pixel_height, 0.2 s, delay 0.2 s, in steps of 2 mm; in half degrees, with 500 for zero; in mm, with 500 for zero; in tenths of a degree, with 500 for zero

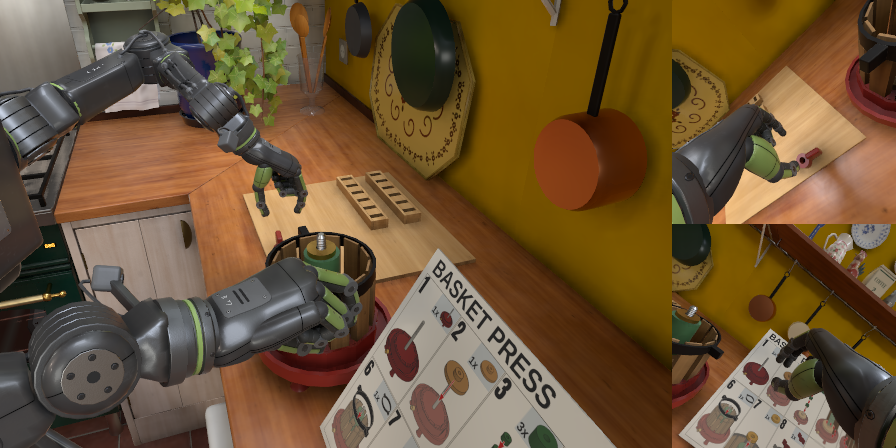R -11 342 376, 54 77 33, 66 -64 40, 23, tips 15 28 125, 24 65 126, 6 66 126, -10 40 66, -22 39 59. L -105 462 838, -1 100 -3, -98 -2 -20, 29, tips 15 -16 125, 15 -76 125, 6 -43 74, -10 -40 66, -22 -39 60. Base. Camera 1502, 0 51 86, 100 1 0

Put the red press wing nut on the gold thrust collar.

R327327580500500500501t500500500i500500500m500500500r500500500l500500500 L280226493502495499498t500498500i500500501m500500499r500500500l501499500 B500500500
